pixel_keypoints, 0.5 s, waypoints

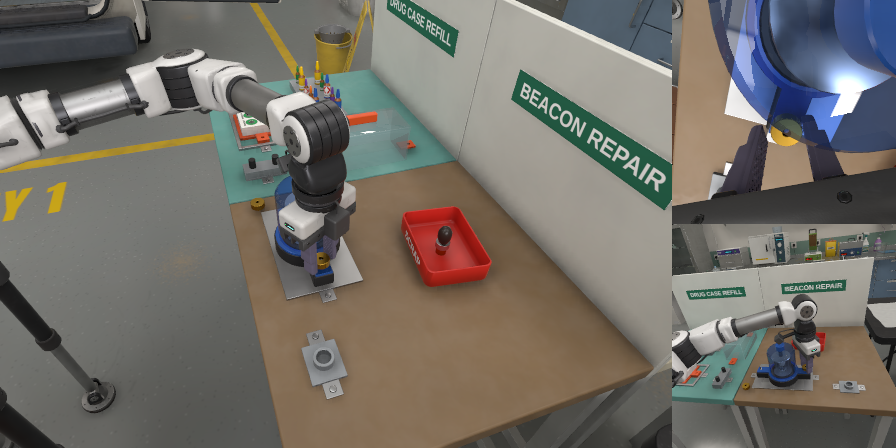R -24 53 658, 0 73 68, 66 -51 55, 33. Camera 1322, 1 -74 -68

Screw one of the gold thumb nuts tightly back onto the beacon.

R483460500480566493488530507
